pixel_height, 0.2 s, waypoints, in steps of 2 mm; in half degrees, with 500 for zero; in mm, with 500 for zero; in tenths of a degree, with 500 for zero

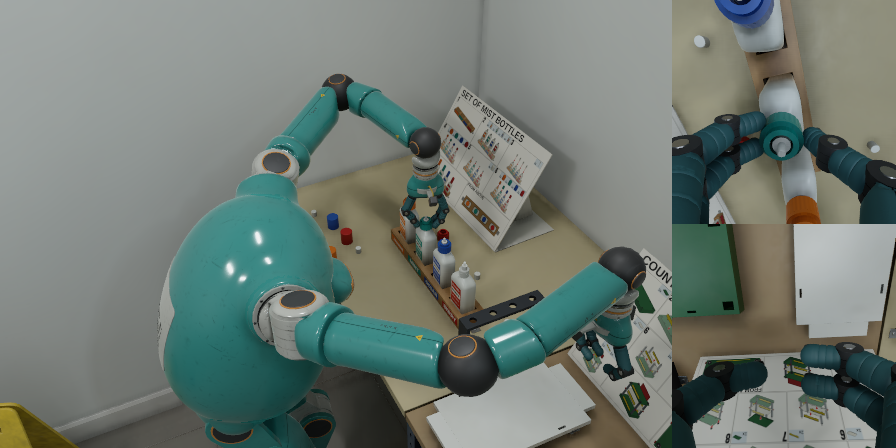R 398 1045 838, 1 100 -1, -37 1 93, 22, tips 0 -20 129, 12 19 131, -12 19 130. L 137 1143 1393, 0 100 0, -99 0 -11, 27, tips 0 22 145, 12 -22 147, -12 -23 146. Base. Camera 2078, -5 63 77, 100 8 0

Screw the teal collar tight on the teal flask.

R599363516500500500501t500499500i500500500m500500500 L425221467500464500504t500502500i500498500m500498500 B500500500
